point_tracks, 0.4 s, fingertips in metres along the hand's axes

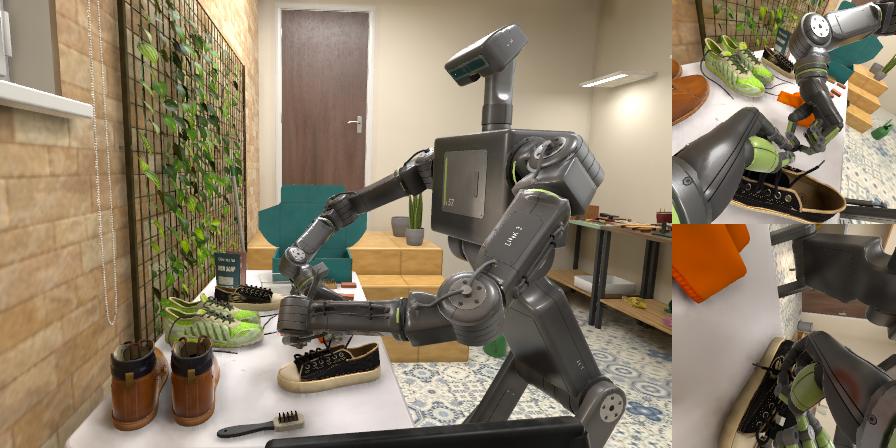R -9 273 971, 0 78 -62, 98 11 14, 0, tips 18 38 107, 19 52 109, 6 45 63, -10 43 56, -22 42 51. L -30 246 935, 57 51 65, 74 4 -67, 0, tips 15 -36 126, 17 -51 126, 6 -45 65, -10 -42 58, -22 -41 52. Base. Camera 467, 2 -99 -13
0: (331.5, 294.1, 1.046)
1: (327.0, 339.5, 0.970)
2: (335.5, 340.1, 0.973)
3 thumb: (0.018, 0.038, 0.107)
4 index: (0.019, 0.052, 0.109)
5 middle: (0.006, 0.045, 0.063)
6 ring: (-0.010, 0.043, 0.056)
7 little: (-0.022, 0.042, 0.051)
10: (287.6, 312.6, 0.857)
11: (325.0, 333.3, 0.928)
12: (318.6, 331.4, 0.941)
13 thumb: (0.015, -0.036, 0.126)
14 index: (0.017, -0.051, 0.126)
15 middle: (0.006, -0.045, 0.065)
16 ring: (-0.010, -0.042, 0.058)
17 little: (-0.022, -0.041, 0.052)
base: (0.000, 0.000, 0.000)

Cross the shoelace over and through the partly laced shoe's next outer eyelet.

3 thumb: (0.019, 0.046, 0.103)
4 index: (0.021, 0.044, 0.104)
5 middle: (0.006, 0.045, 0.062)
6 ring: (-0.011, 0.042, 0.056)
10: (287.5, 312.6, 0.857)
11: (326.0, 333.7, 0.926)
12: (317.5, 331.1, 0.944)
13 thumb: (0.015, -0.032, 0.125)
14 index: (0.015, -0.062, 0.125)
15 middle: (0.006, -0.043, 0.074)
16 ring: (-0.010, -0.041, 0.065)
17 little: (-0.021, -0.039, 0.059)
